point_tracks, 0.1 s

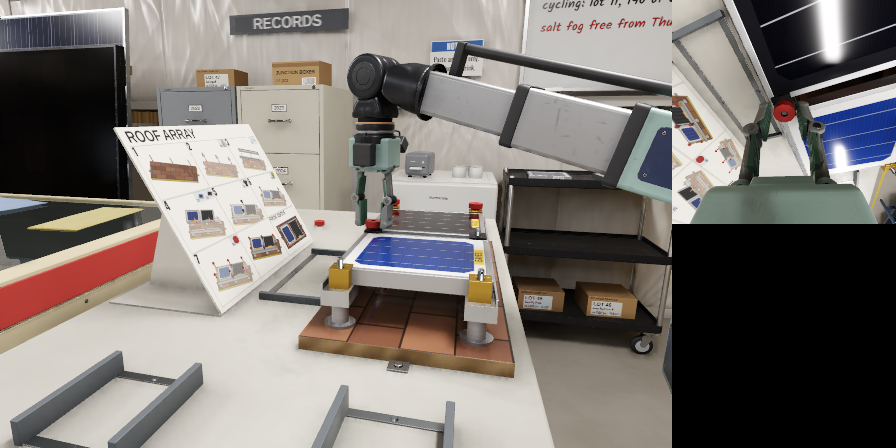R 64 -11 795, 0 98 22, 85 11 -51, 34. Base. Camera 1157, 0 -98 -22
0: (373.8, 145.3, 0.769)
1: (358.6, 215.1, 0.809)
2: (387.1, 218.5, 0.781)
base: (0.000, 0.000, 0.000)

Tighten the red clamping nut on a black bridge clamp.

0: (373.8, 145.3, 0.768)
1: (362.1, 215.6, 0.805)
2: (383.4, 218.1, 0.784)
